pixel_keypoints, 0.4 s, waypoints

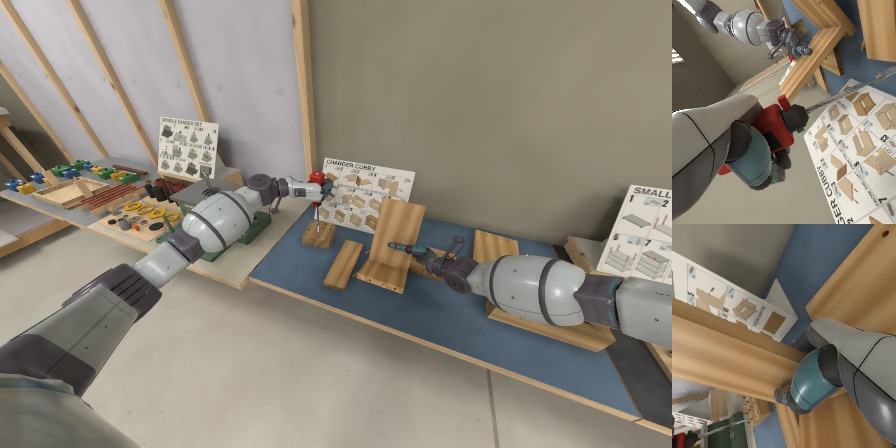R 217 78 840, -91 -26 33, 33 5 94, 12, tips 20 38 153, 33 68 154, 6 74 154. L -24 -155 853, 60 -44 67, -80 -33 50, 0, tips 14 -51 143, 28 -40 132, 8 -41 98. Base. Head 22 38. Camera 1448, 0 -79 -62

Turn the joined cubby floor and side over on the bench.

R587554477555535492555535478t511542482i496480490m501484492 L471454499491437499495439499t504475489i499505496m501502495 B500500500
